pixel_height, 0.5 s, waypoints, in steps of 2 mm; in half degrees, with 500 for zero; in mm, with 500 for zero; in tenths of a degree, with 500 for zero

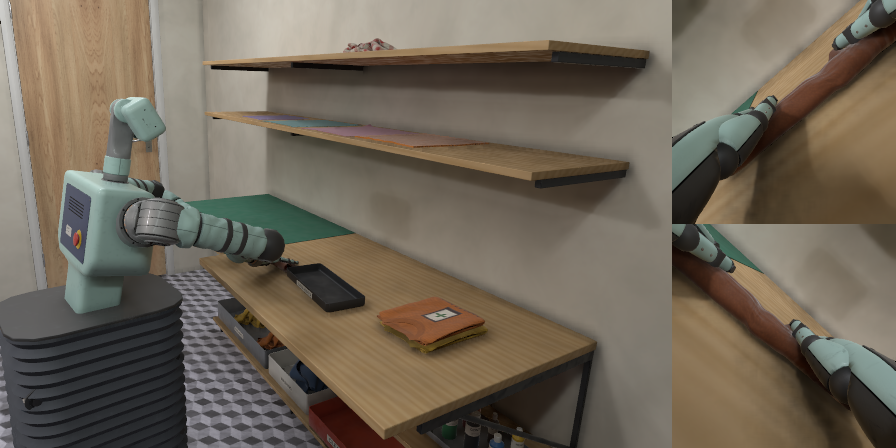R -196 662 1686, 19 94 28, 80 -32 51, 24, tips 48 88 61, 22 119 83, 3 129 86. L -282 662 1803, 32 94 10, -73 31 -61, 24, tips 47 -88 60, 22 -120 82, 3 -129 85. Base. Camera 1431, 1 27 96, 100 -3 0

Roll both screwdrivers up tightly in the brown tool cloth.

R292272383502500497499t498499503i500501498m500500499 L272261382503499498501t500501504i500500500m500500500 B500500500
